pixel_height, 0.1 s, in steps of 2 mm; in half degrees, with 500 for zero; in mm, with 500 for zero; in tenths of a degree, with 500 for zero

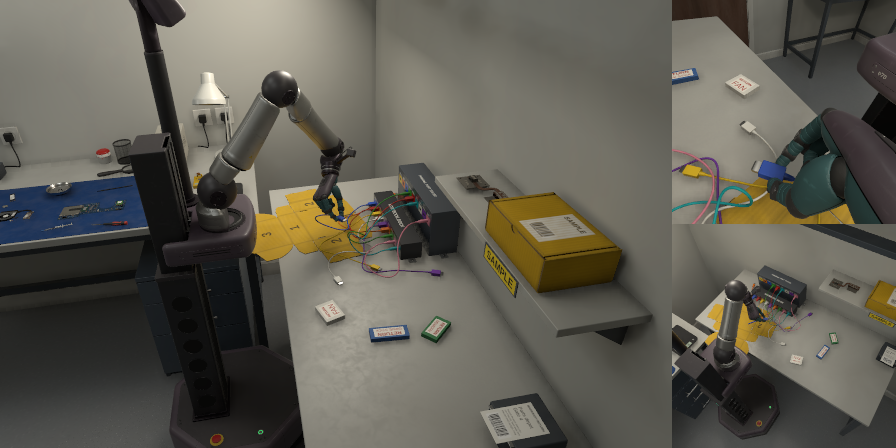R -24 830 1383, 37 87 -33, -66 0 -75, 4, tips 15 33 124, 16 60 125, 7 45 63, -10 43 56, -22 42 50. Base. Camera 1819, -2 53 85, 100 4 0

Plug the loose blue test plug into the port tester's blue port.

R337201501499475498496t502512496i502487496m500500500r500500500l500500500 B500500500
